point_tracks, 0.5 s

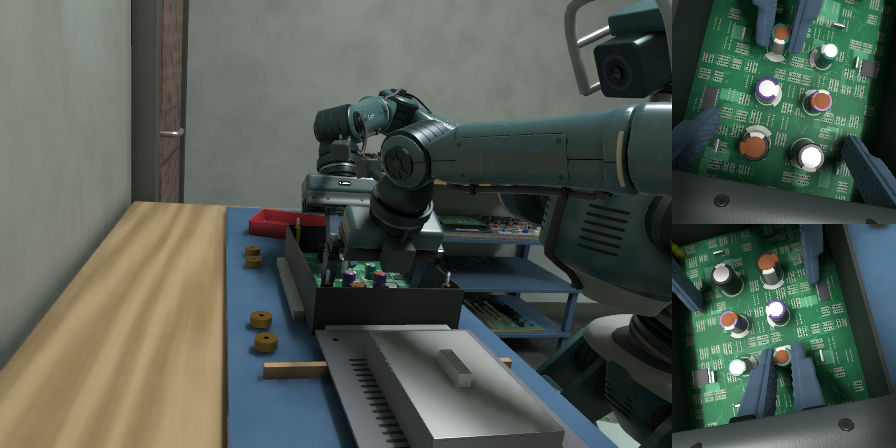R 10 50 715, 3 96 -28, -97 -4 -24, 14. L 46 84 646, -19 75 64, 97 4 23, 110. Base. Camera 272, 10 -96 -24
0: (339.3, 179.5, 0.748)
1: (353.5, 258.2, 0.719)
2: (330.6, 257.7, 0.711)
10: (394.8, 218.2, 0.569)
11: (417.2, 288.6, 0.661)
12: (321.5, 287.4, 0.630)
base: (0.000, 0.000, 0.000)

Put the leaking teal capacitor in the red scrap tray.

0: (338.2, 157.8, 0.746)
1: (348.3, 235.6, 0.715)
2: (334.4, 235.2, 0.710)
10: (392.6, 229.8, 0.573)
11: (416.4, 298.8, 0.664)
12: (320.7, 298.9, 0.634)
